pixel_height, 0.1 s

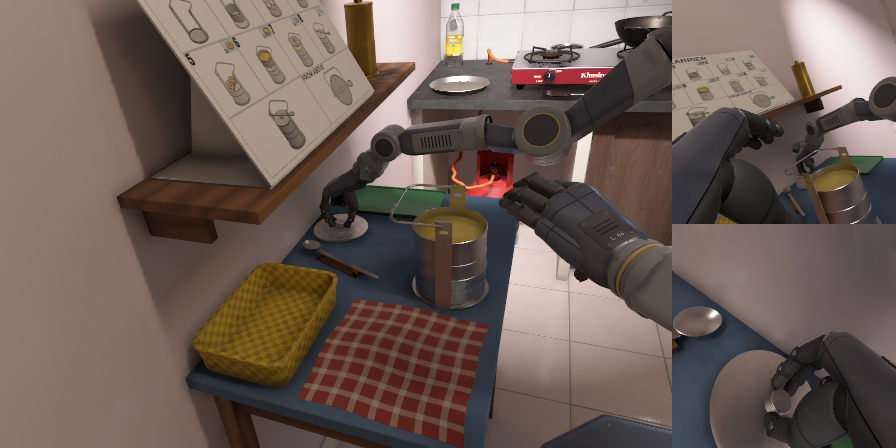R -49 564 992, -7 100 3, -93 -8 37, 22, tips 15 28 124, 24 65 125, 6 65 125, -10 41 66, -22 39 60. L 231 318 491, -5 64 77, 40 72 -57, 96, tips 15 12 123, 21 -106 124, 4 -106 125, -13 -107 122, -28 -104 102. Base. Camera 590, -5 50 87, 99 10 0

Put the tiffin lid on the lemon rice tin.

R339220026500500500482t500503500i500495500m500498500r500500500l500500500 L555229271500500500500 B500500500
